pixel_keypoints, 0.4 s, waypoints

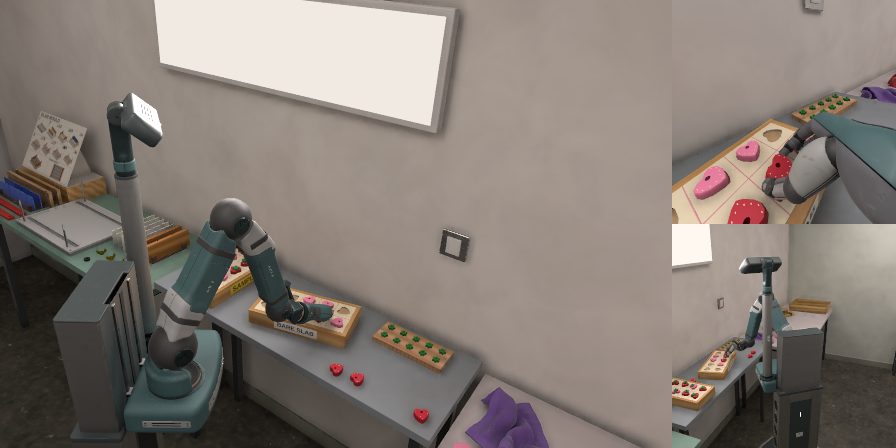R -53 292 1637, -2 29 96, 100 6 0, 23, tips 16 20 124, 15 71 126, 6 44 65. Camera 1081, 6 -89 -46

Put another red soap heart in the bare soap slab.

R482628500478634500486634500t501507499i501493499m500500500
